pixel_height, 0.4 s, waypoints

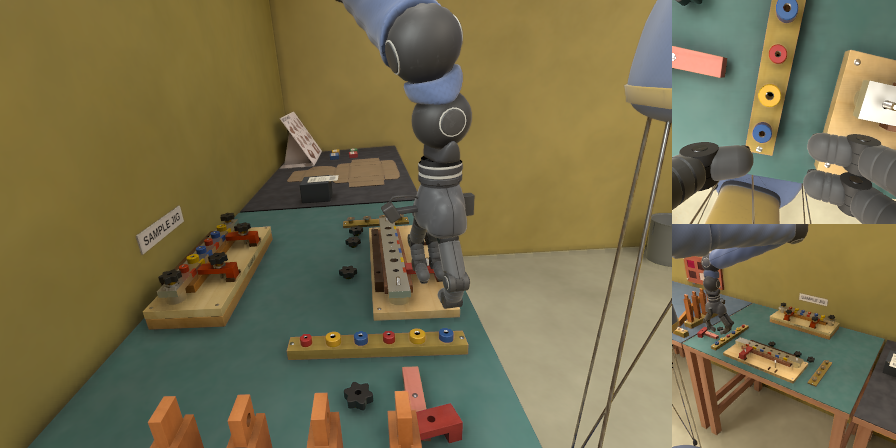R 133 325 522, 0 100 3, -9 -3 100, 38, tips 0 -35 161, 15 26 160, -15 26 160. Camera 426, -3 36 93, 100 9 0

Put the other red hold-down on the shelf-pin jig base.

R442370074500487500495t500506498i500500500m500501500
